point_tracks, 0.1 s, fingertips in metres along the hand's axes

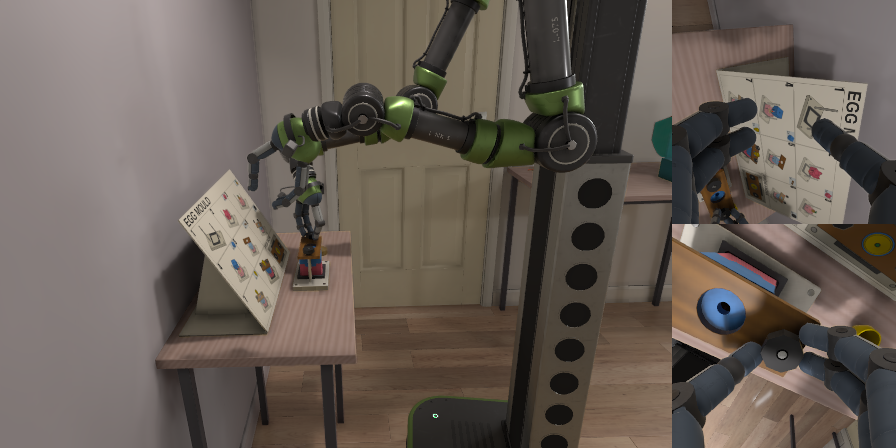R -69 22 1245, 4 94 35, -57 -27 78, 25, tips 0 -23 146, 12 19 146, -12 17 147. L -129 -60 853, -52 78 34, -84 -54 -3, 39, tips 0 29 146, 12 -27 147, -12 -27 147. Camera 1362, -4 -94 -35
0: (307.2, 189.2, 1.203)
1: (314.1, 233.5, 1.228)
2: (305.5, 228.9, 1.262)
3 thumb: (0.000, -0.023, 0.146)
4 index: (0.012, 0.019, 0.146)
5 middle: (-0.012, 0.017, 0.147)
10: (297.8, 136.9, 0.812)
11: (253.3, 182.6, 0.852)
12: (279.8, 199.6, 0.854)
13 thumb: (0.000, 0.029, 0.146)
14 index: (0.012, -0.027, 0.147)
15 middle: (-0.012, -0.027, 0.147)

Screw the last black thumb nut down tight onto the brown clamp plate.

0: (307.4, 189.0, 1.203)
1: (309.5, 232.8, 1.233)
2: (310.2, 229.4, 1.257)
3 thumb: (0.000, -0.002, 0.137)
4 index: (0.012, 0.006, 0.141)
5 middle: (-0.012, 0.003, 0.141)
10: (297.9, 136.8, 0.812)
11: (253.4, 182.5, 0.852)
12: (280.0, 199.5, 0.854)
14 index: (0.012, -0.028, 0.147)
15 middle: (-0.012, -0.028, 0.147)
